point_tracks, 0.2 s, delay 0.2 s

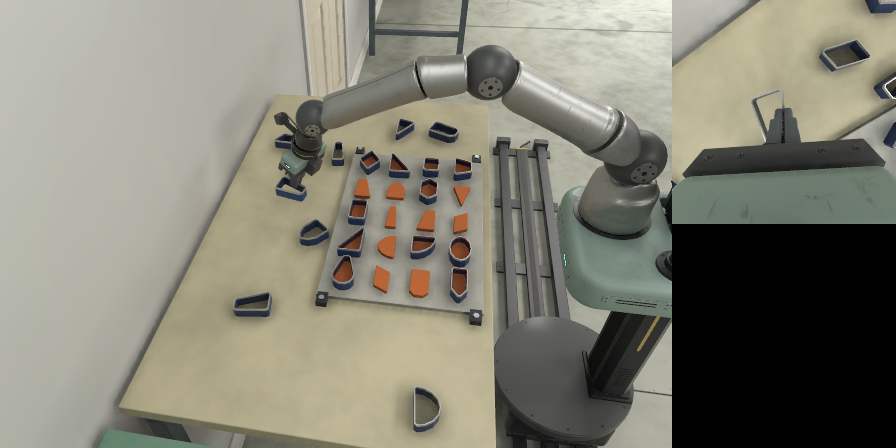R -98 -104 1324, -23 53 82, 62 -56 54, 1. Base. Camera 915, -5 -72 -69
0: (303.9, 148.7, 1.226)
1: (291.9, 182.6, 1.318)
2: (297.8, 178.0, 1.330)
base: (0.000, 0.000, 0.000)

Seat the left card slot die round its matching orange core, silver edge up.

0: (329.2, 147.1, 1.224)
1: (314.2, 184.6, 1.307)
2: (317.3, 179.5, 1.320)
